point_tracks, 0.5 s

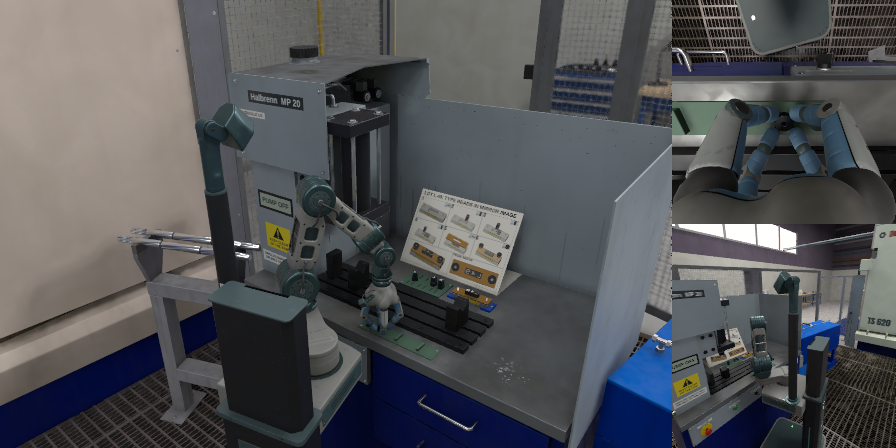R 147 326 1734, 4 91 41, -6 -41 91, 26, tips 0 -22 157, 24 0 157, 0 23 157, -23 0 157. Base. Camera 1034, -4 -91 -42
0: (380.8, 292.6, 1.684)
1: (381.9, 328.9, 1.713)
2: (379.8, 320.5, 1.755)
3: (0.000, -0.022, 0.157)
4: (0.024, 0.000, 0.157)
5: (0.000, 0.023, 0.157)
6: (-0.023, 0.000, 0.157)
base: (0.000, 0.000, 0.000)

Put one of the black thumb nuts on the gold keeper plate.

0: (383.7, 286.2, 1.683)
1: (384.4, 320.7, 1.721)
2: (382.8, 316.4, 1.743)
3: (0.000, -0.008, 0.150)
4: (0.001, 0.000, 0.146)
5: (0.000, 0.000, 0.146)
6: (0.000, 0.000, 0.146)
